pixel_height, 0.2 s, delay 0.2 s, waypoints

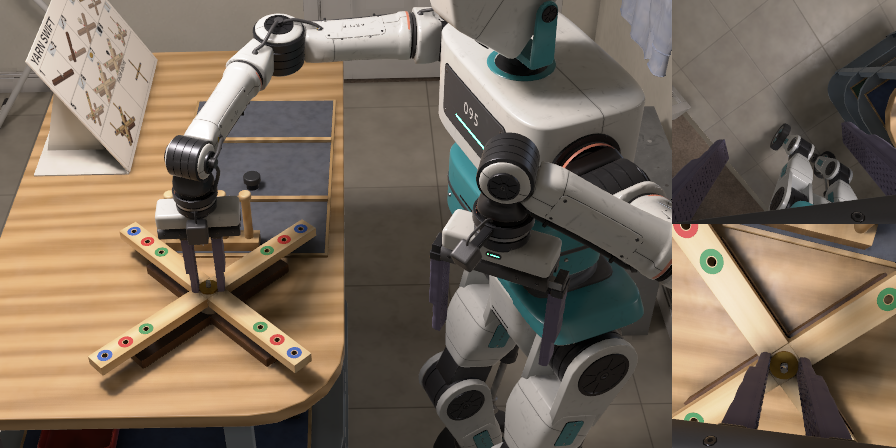R -248 1216 1290, 0 100 0, 100 0 4, 31. L 165 966 920, 0 100 0, -89 0 46, 128. Base. Camera 1287, -2 65 76, 100 3 0

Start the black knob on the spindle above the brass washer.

R207280074499502499513 L492334321 B500500500
